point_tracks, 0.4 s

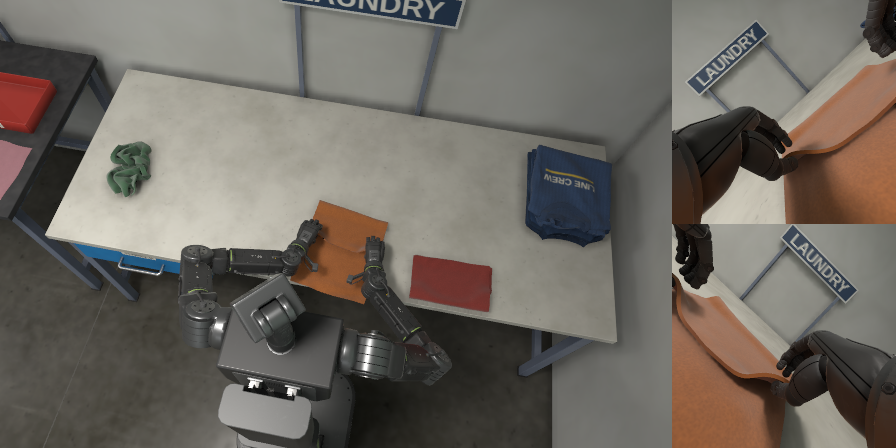R 116 79 1786, 2 -12 99, 6 -99 -12, 14, tips 12 27 103, 18 55 103, 4 53 105, -11 52 102, -23 53 92. L -66 27 1809, 22 -8 97, -36 92 15, 14, tips 12 -26 104, 18 -53 105, 3 -53 105, -11 -53 102, -24 -54 92. Base. Camera 2467, 2 -45 -89
0: (370.3, 252.0, 1.667)
1: (368.2, 250.7, 1.788)
2: (368.9, 240.9, 1.784)
3: (0.012, 0.027, 0.103)
4: (0.018, 0.055, 0.103)
5: (0.004, 0.053, 0.105)
6: (-0.011, 0.052, 0.102)
7: (-0.023, 0.053, 0.092)
10: (307.2, 234.0, 1.692)
11: (314.7, 235.2, 1.811)
12: (318.1, 226.2, 1.806)
13: (0.012, -0.026, 0.104)
14: (0.018, -0.053, 0.105)
15: (0.003, -0.053, 0.105)
16: (-0.011, -0.053, 0.102)
17: (-0.024, -0.054, 0.092)
base: (0.000, 0.000, 0.000)

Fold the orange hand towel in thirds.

0: (369.0, 261.1, 1.645)
1: (366.7, 261.9, 1.767)
2: (367.8, 246.5, 1.760)
3: (0.013, 0.018, 0.105)
4: (0.018, 0.061, 0.105)
5: (0.004, 0.061, 0.105)
6: (-0.011, 0.063, 0.102)
7: (-0.023, 0.065, 0.092)
10: (304.1, 242.6, 1.670)
11: (311.1, 245.4, 1.790)
12: (316.2, 232.0, 1.783)
13: (0.012, -0.018, 0.105)
14: (0.018, -0.060, 0.105)
15: (0.003, -0.061, 0.105)
16: (-0.010, -0.060, 0.102)
17: (-0.024, -0.063, 0.092)
